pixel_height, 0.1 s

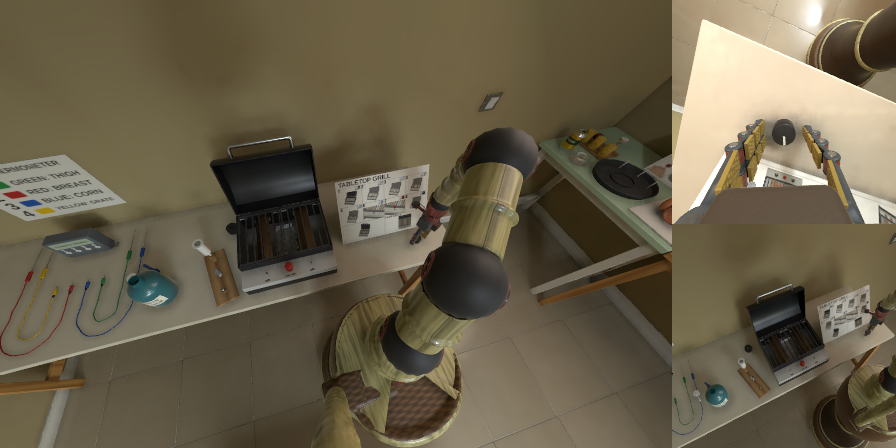R 379 914 500, -1 100 0, -78 -1 -63, 60. Base. Camera 943, 0 85 53, 100 0 0

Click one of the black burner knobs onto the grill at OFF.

R417236029500500500460 B500500500
